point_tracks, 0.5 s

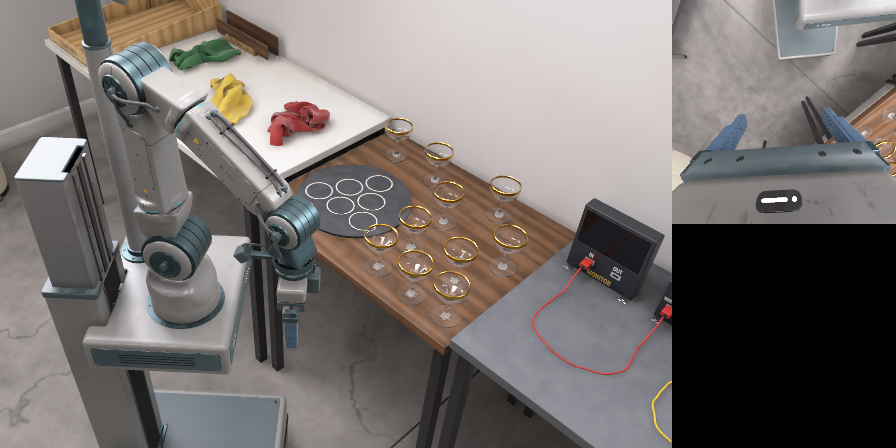R -75 167 1243, -3 76 65, 4 -65 76, 110. Base. Camera 1220, 3 -76 -65
0: (292.7, 267.7, 1.165)
1: (290.4, 343.0, 1.194)
2: (296.6, 289.2, 1.293)
base: (0.000, 0.000, 0.000)

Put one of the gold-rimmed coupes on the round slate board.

0: (292.7, 267.7, 1.165)
1: (290.5, 343.0, 1.194)
2: (296.6, 289.1, 1.293)
base: (0.043, 0.007, 0.318)
